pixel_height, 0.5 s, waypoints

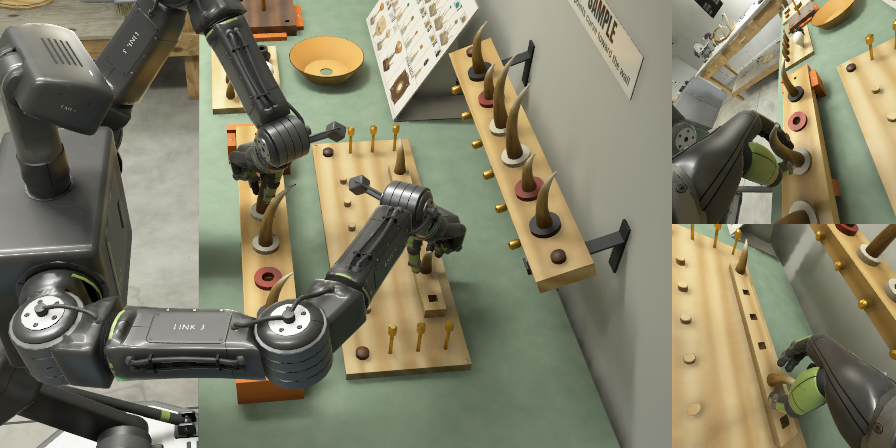R 173 1036 1016, 0 100 -2, 62 1 78, 39, tips 15 20 124, 24 74 125, 6 73 125, -10 40 66, -22 39 59. L -105 990 1127, -4 100 2, 46 3 -89, 11, tips 14 -33 124, 24 -59 125, 6 -59 125, -10 -43 56, -22 -42 51. Base. Camera 1089, 1 69 73, 100 -2 0

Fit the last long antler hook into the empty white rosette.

R425257052500500500476t500512500i500488500m500488500r500500500l500500500 L263191097500501500498t500501500i500499500m500499500r499500500l501501500 B500499500
